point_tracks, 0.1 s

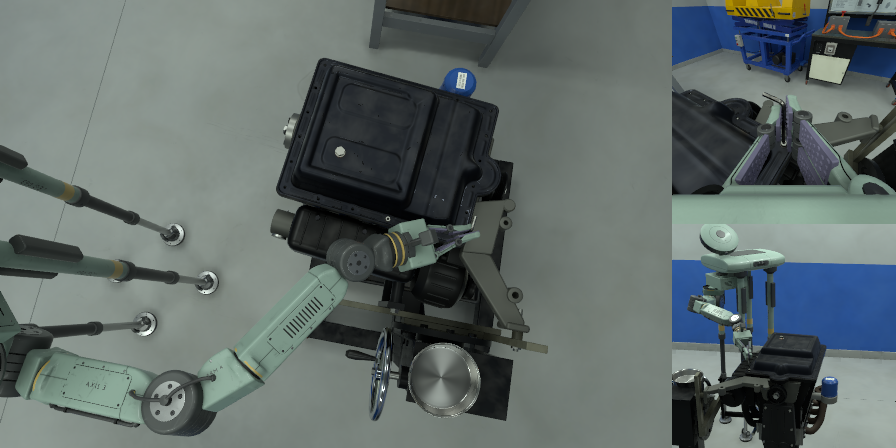R 250 18 870, 92 -18 35, 25 95 -16, 4. Camera 1885, 0 -17 -99
0: (411.0, 244.4, 0.828)
1: (462.3, 226.4, 0.872)
2: (465.9, 238.2, 0.868)

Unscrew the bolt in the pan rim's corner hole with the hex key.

0: (409.5, 237.1, 0.830)
1: (463.1, 226.7, 0.872)
2: (465.1, 236.8, 0.869)
